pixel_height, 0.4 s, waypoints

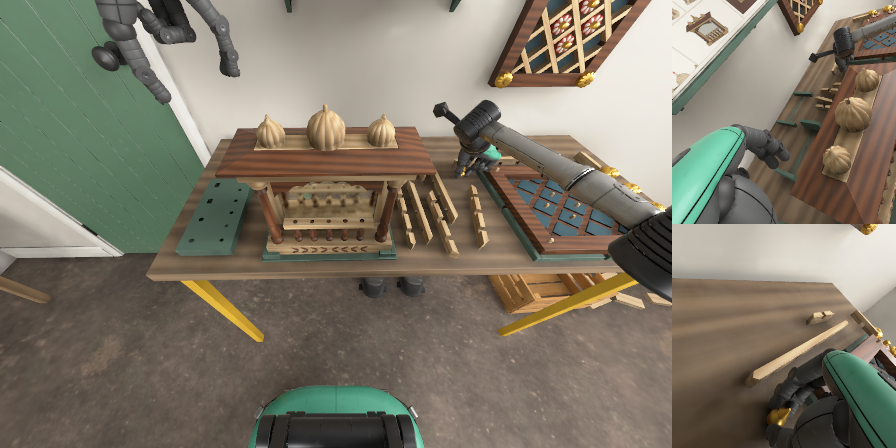R 363 408 520, 2 100 8, 85 -6 52, 11, tips 15 32 125, 24 58 126, 6 58 125, -10 40 66, -22 39 59. L -165 96 300, 11 99 -2, -62 5 -78, 72, tips 15 -3 124, 24 -90 125, 6 -91 125, -10 -41 66, -21 -39 59. Base. Head 0 38. Camera 424, 0 78 63, 100 0 0

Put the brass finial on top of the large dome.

R464161057501493500489t501512496i499494498m500495498r500500495l502501495 L195075328500500500499t500500500i500500500m500500500r500500500l500499499 E501500
